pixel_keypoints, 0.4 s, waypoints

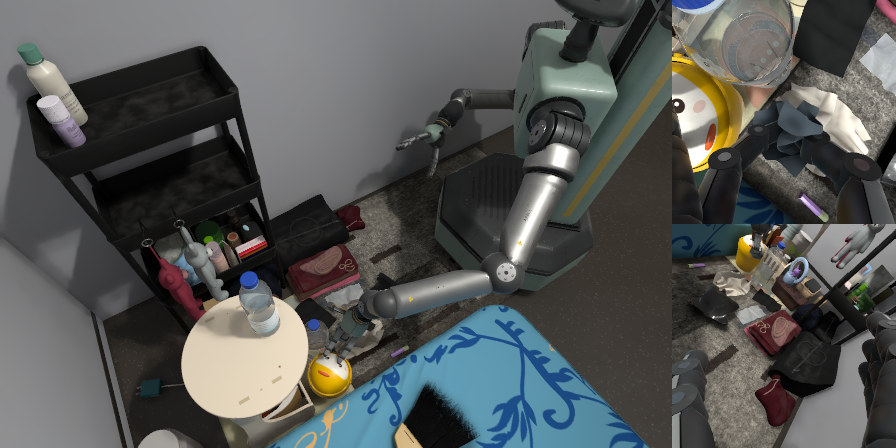R 286 -227 1403, -60 79 -16, -73 -61 -31, 126, tips 0 -75 145, 23 74 147, 0 74 147, -23 74 147. L 26 335 1238, -31 52 80, 40 -69 60, 0, tips 0 13 146, 23 -93 137, 0 -3 148, -23 -91 138. Camera 1352, -2 -61 -80

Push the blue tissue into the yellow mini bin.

L521639501t500493497i500497497m500509496
